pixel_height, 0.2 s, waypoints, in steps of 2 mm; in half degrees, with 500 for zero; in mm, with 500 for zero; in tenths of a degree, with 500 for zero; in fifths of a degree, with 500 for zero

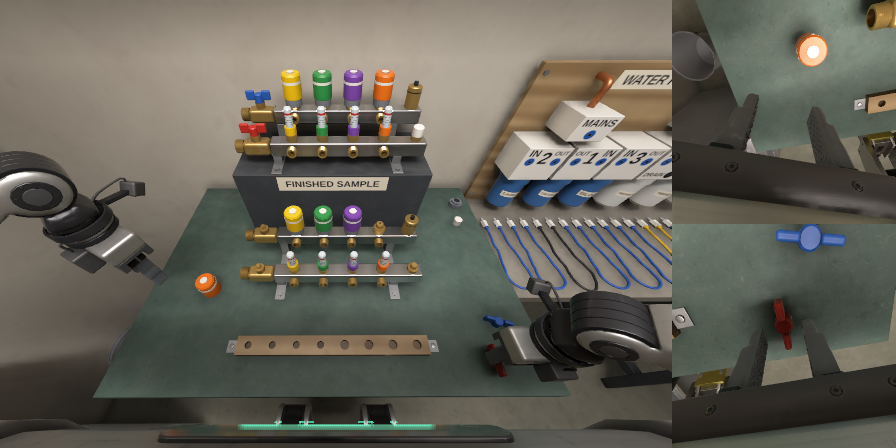R 320 486 79, 0 100 0, 100 0 2, 37. L -352 378 201, 0 100 0, 91 0 -42, 51. Base. Head 0 50. Camera 1330, 0 77 64, 100 0 0

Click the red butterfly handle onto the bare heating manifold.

R496358409500500500500 L147270476 B500500500 E500499
